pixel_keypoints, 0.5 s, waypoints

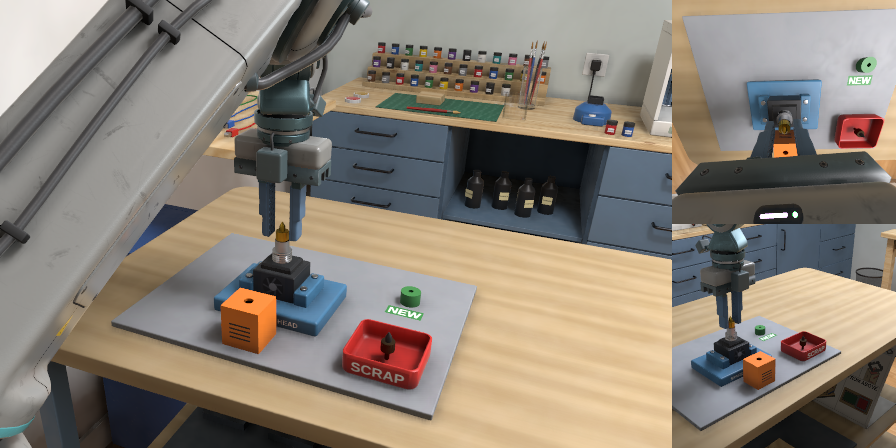R -70 5 758, -5 91 40, 95 17 -26, 26. Camera 1239, 4 -91 -41

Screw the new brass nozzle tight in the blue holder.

R447370500438503495453506505
